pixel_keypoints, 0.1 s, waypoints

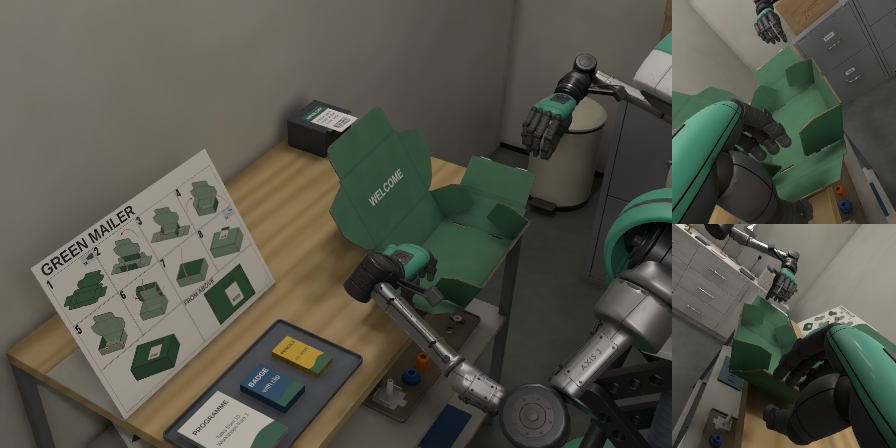R 450 -153 1906, -30 94 16, -52 -2 -86, 26, tips 15 26 124, 21 67 125, 4 68 125, -13 68 122, -28 70 109. L 149 115 1570, 20 56 80, -46 78 -43, 57, tips 15 -7 125, 21 -78 126, 4 -79 125, -12 -79 121, -28 -83 109. Base. Camera 1954, -1 -80 -60

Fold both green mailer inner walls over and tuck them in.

R703303499688384495683381497t500499500i500500500m500500500r500500500l500500500 L554586478565639492577598479t500486500i500510500m500510500r500509500l500512500 B500500500
